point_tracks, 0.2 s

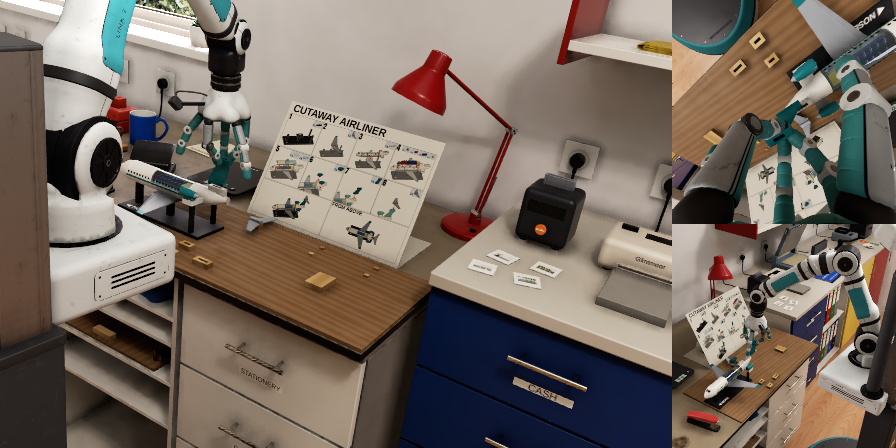R -237 -137 1428, -12 89 44, 54 -31 78, 8, tips 0 -12 146, 89 -29 145, 6 10 146, -6 10 146, -89 -29 145. Base. Camera 661, 13 -91 -39
0: (223.9, 101.1, 1.375)
1: (216.8, 158.6, 1.417)
2: (225.6, 155.4, 1.439)
3: (0.000, -0.012, 0.146)
4: (0.089, -0.029, 0.145)
5: (0.006, 0.010, 0.146)
6: (-0.006, 0.010, 0.146)
7: (-0.089, -0.029, 0.145)
base: (0.000, 0.000, 0.000)

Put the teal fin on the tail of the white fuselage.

0: (227.1, 96.6, 1.402)
1: (218.9, 153.7, 1.438)
2: (227.0, 151.5, 1.459)
3: (0.000, 0.013, 0.129)
5: (-0.003, -0.010, 0.132)
6: (0.003, -0.010, 0.132)
